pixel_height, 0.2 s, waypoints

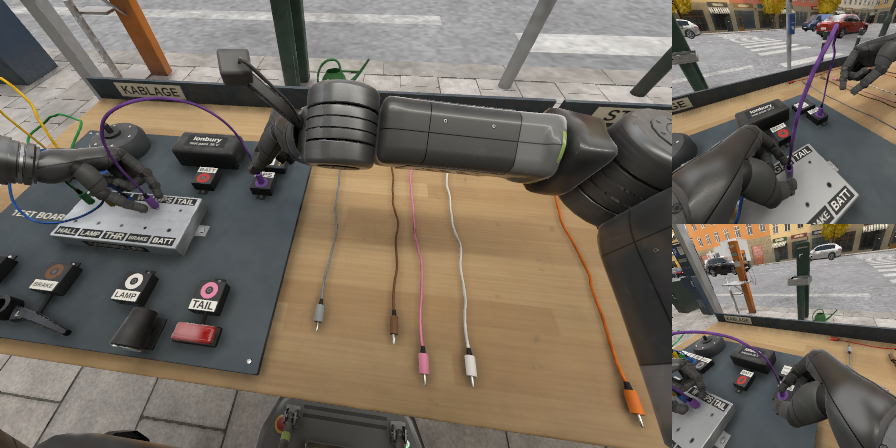R -135 288 326, -67 74 3, 4 0 100, 3, tips 15 34 125, 16 59 125, 6 44 74, -10 40 66, -22 39 60. L -344 351 303, 51 83 -21, -38 0 -92, 9, tips 15 -29 124, 15 -65 125, 6 -42 72, -10 -40 65, -22 -40 58. Base. Camera 418, -1 82 57, 100 2 0

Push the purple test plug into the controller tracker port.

R255160130500500500501t500500500i500501500m500500500r500500500l501500500 L146197071510500522501t500500500i500501500m500500501r500500501l501500501 B500500500
